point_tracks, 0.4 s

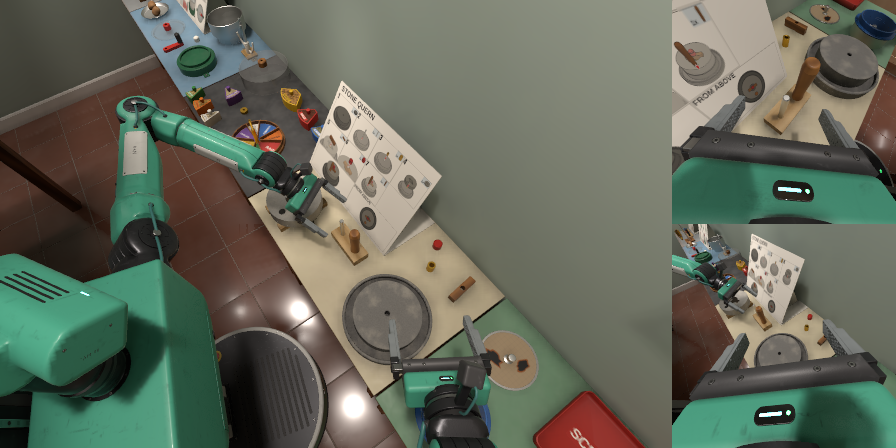R 154 169 565, 3 -55 83, 99 -8 -9, 110. L -9 -23 947, 77 57 28, -44 80 -41, 110. Base. Camera 924, -7 -49 -87
0: (446.7, 397.3, 0.465)
1: (389.1, 328.1, 0.571)
2: (469.8, 323.8, 0.559)
10: (296.4, 188.7, 0.913)
11: (320.8, 234.0, 0.921)
12: (341.7, 196.5, 0.974)
base: (0.000, 0.000, 0.000)

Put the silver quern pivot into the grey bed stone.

0: (446.8, 397.4, 0.465)
1: (389.2, 328.2, 0.571)
2: (469.9, 323.9, 0.559)
10: (296.8, 190.1, 0.916)
11: (324.7, 229.0, 0.931)
12: (339.1, 203.1, 0.968)
